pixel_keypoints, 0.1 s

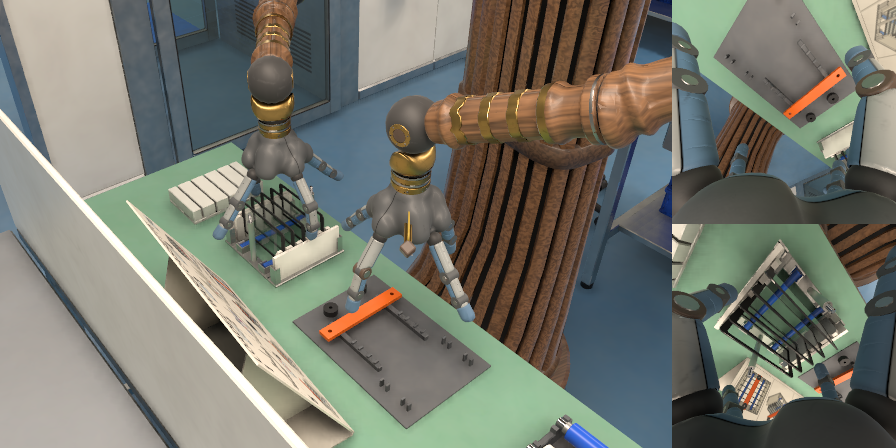R -106 -29 1386, 2 78 63, 64 47 -61, 165, tips 0 -92 179, 144 0 160, 0 92 179, -145 0 159. L 112 81 1163, 1 79 62, -77 40 -50, 195, tips 0 111 179, 139 0 164, 0 -109 179, -144 0 160. Base. Camera 928, 0 -79 -62

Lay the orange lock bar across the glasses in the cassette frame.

R441397497418442499475507496t500500500i503500497m500500500r500500500 L568489504516616505608534503t500493501i507500494m500504501r498500498 B500500500
